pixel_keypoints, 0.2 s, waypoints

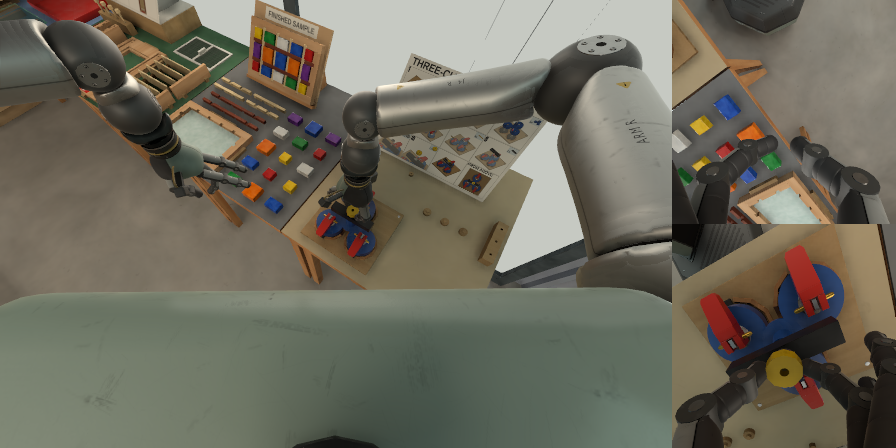R 47 -39 696, 0 41 91, -56 -75 34, 27, tips 0 -23 145, 23 79 145, 0 22 147, -23 78 145. L -314 -79 601, 0 43 90, -95 28 -13, 10, tips 0 15 145, 23 -102 129, 0 -13 146, -23 -102 129. Base. Camera 733, 0 -42 -91

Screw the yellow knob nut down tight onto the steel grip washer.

R519442500518490496514464505t500499500i500501500m500502500r500500500 L339399500359452499375446501t500500499i500499500m500500500r500500500 B500500500
